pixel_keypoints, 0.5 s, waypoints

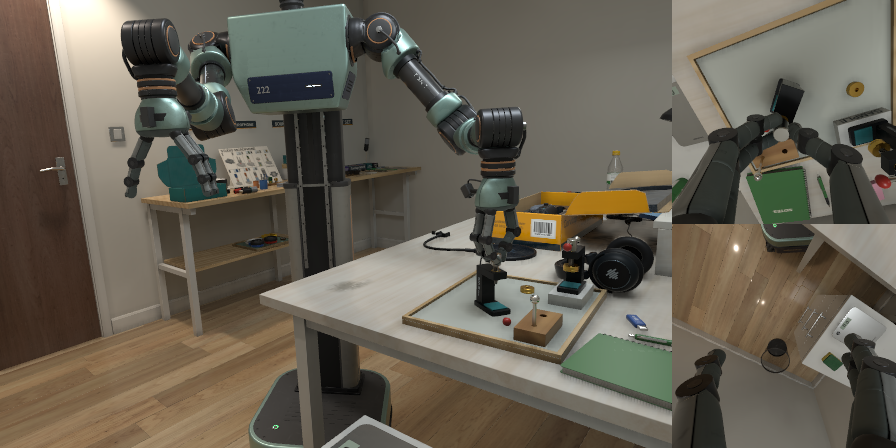R -283 -61 772, 6 98 19, 98 -2 -19, 126, tips 0 -75 146, 12 74 147, -12 74 147. L 302 58 851, 6 98 20, 88 -15 46, 6, tips 0 12 145, 12 -10 146, -12 -12 146. Base. Camera 1108, -6 -98 -19

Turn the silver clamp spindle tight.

R325337499 L659454499664550484654547512t500488495i500507497m500509497 B500500500
